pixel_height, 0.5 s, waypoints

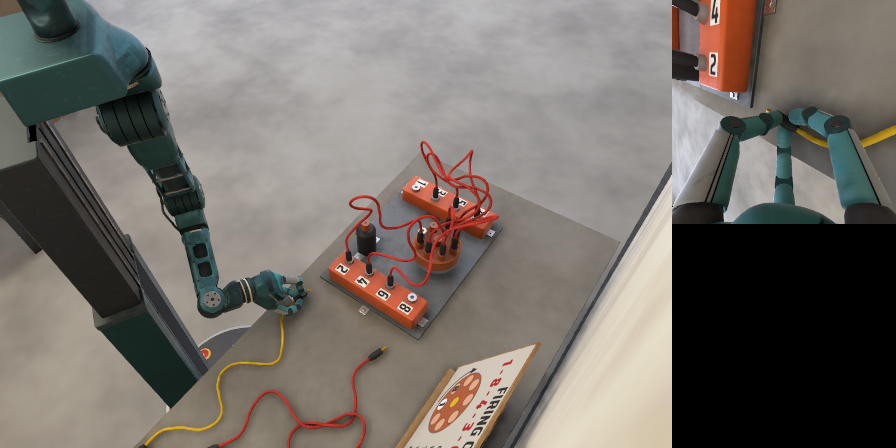R -188 1147 715, 57 77 29, -68 64 -35, 12, tips 0 -12 152, 14 8 152, -13 8 151. Base. Camera 1180, -6 77 64, 100 8 0

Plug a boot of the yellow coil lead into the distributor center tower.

R302275077473449495488t500500500i486493493m513493492
